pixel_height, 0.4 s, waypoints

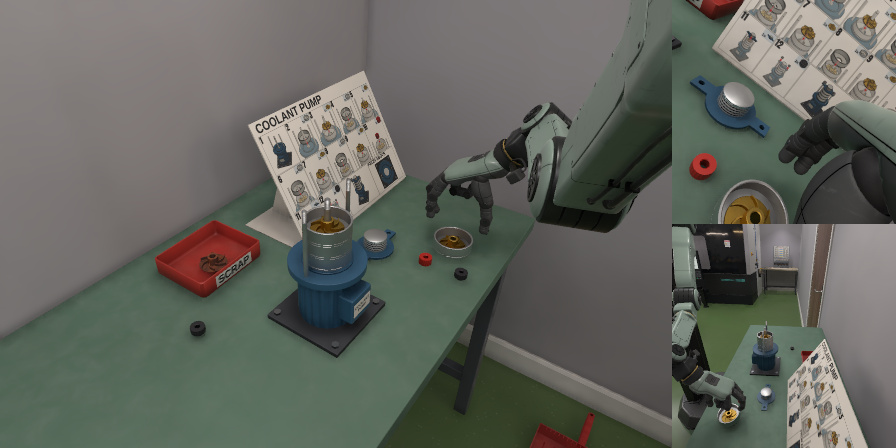R 264 594 866, 0 100 0, -82 0 58, 96, tips 19 -1 149, 30 114 150, 8 113 150, -14 49 80. Camera 678, 1 58 82, 100 -1 0

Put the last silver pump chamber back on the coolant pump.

R453238027501500500501t500500500m500500500r500500500
